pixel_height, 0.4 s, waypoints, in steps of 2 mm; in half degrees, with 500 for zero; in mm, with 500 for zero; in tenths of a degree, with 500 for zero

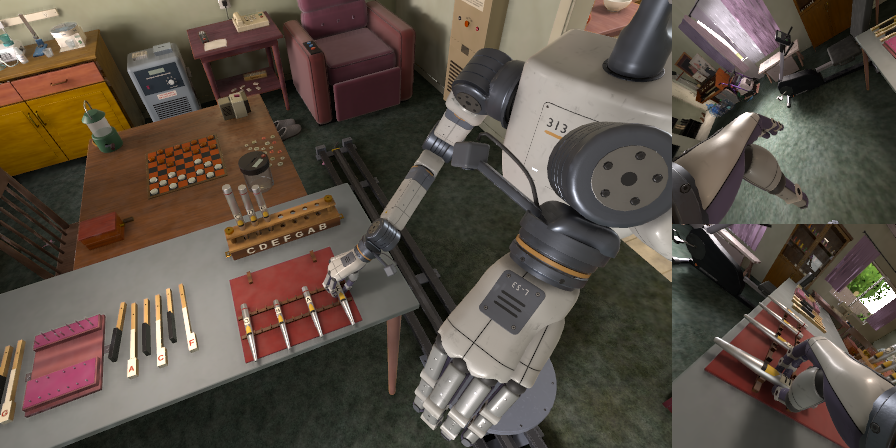R -85 987 631, -23 97 -8, -91 -24 -33, 15, tips 15 31 124, 24 61 125, 7 61 125, -10 40 61, -21 40 55. L 91 400 161, 0 100 0, 74 0 67, 96, tips 15 12 123, 21 -106 124, 4 -106 125, -13 -107 122, -28 -104 102. Base. Camera 1816, -7 74 67, 100 10 0

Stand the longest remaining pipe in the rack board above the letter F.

R334280433507500503485t502518494i498490497m499492496r500501496l500500498 L463363708
